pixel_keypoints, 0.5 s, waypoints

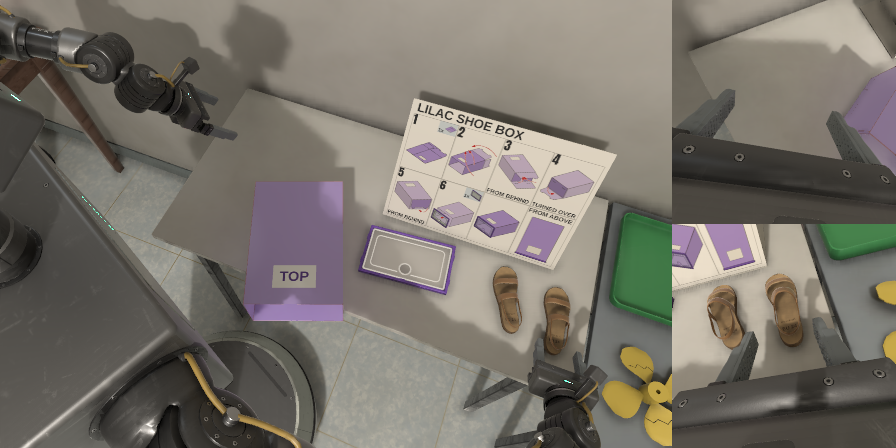R 453 261 962, 31 -44 84, 93 32 -18, 66. L -267 -249 1101, 58 9 81, 47 78 -42, 110. Base. Camera 1798, -1 -47 -88

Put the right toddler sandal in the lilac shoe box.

R723719564697649557740672557 L342317500 B500500500
